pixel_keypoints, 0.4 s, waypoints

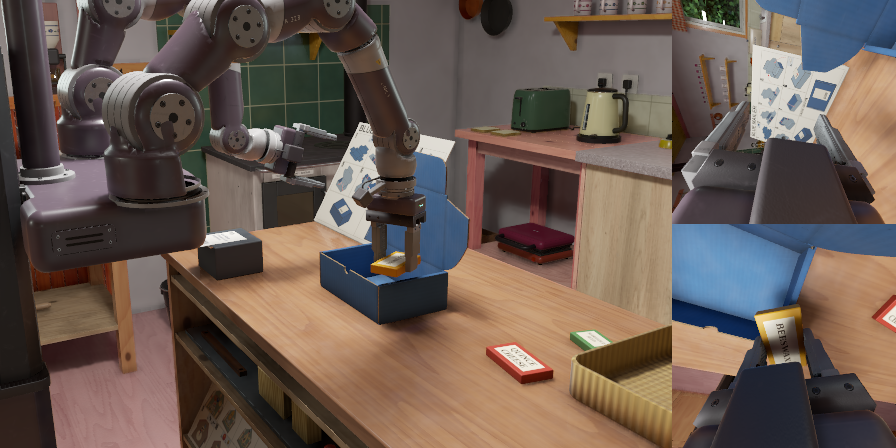R 106 66 1265, 2 96 26, 83 13 -54, 53. L -28 -137 1521, 81 15 57, -25 96 11, 94. Base. Camera 516, -1 -96 -26

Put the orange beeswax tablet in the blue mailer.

R525443617517524620534536610 L438386500479442500493365500 B500500500
